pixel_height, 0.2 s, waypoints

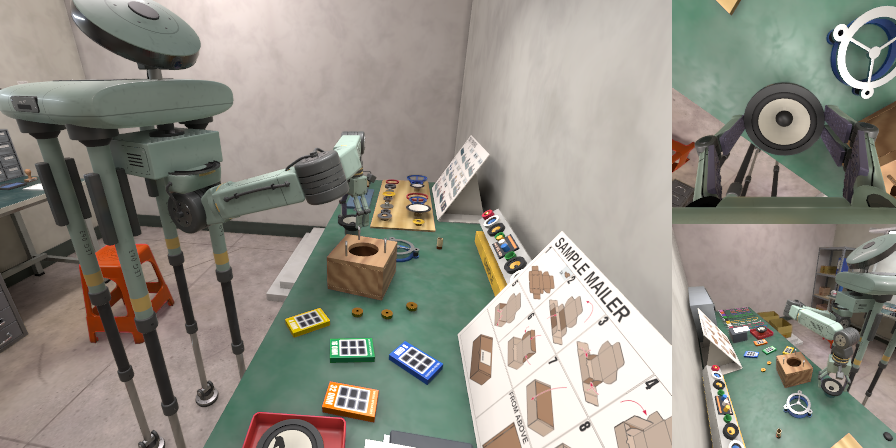R 47 436 1054, 0 100 0, 52 0 -85, 95. Base. Camera 533, -1 40 92, 100 2 0

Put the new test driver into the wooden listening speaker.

R353210135500500500492
